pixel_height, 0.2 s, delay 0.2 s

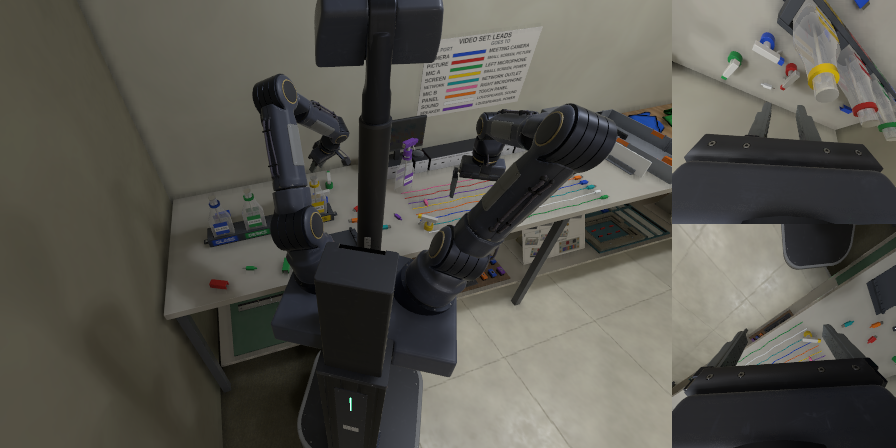R 385 651 799, 0 100 0, -97 0 24, 110. L -99 754 1123, -38 86 33, -67 0 -74, 35. Base. Camera 970, -2 69 73, 100 3 0

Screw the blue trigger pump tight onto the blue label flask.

R472195319500500500500 L319170175487430467500 B500500500
